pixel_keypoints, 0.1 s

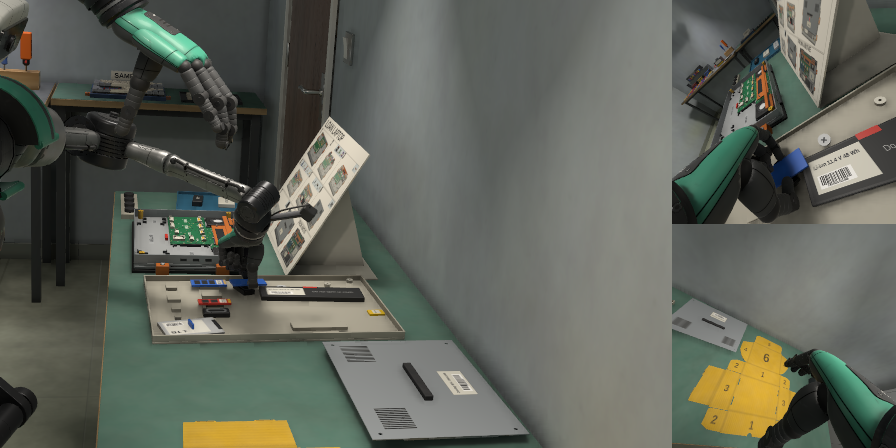R -183 -106 1099, -8 96 27, 99 10 -5, 96, tips 15 -12 123, 21 106 124, 4 106 125, -13 107 122, -28 104 102. L -172 118 1876, -8 96 27, 32 28 -90, 14, tips 18 -26 107, 17 -66 108, 7 -44 66, -10 -40 59, -22 -41 53. Base. Camera 658, 8 -96 -27

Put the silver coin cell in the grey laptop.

R342199500 L416486493414578497411573490t500496498i501505498m500500499r500499499l500500499 B500500500
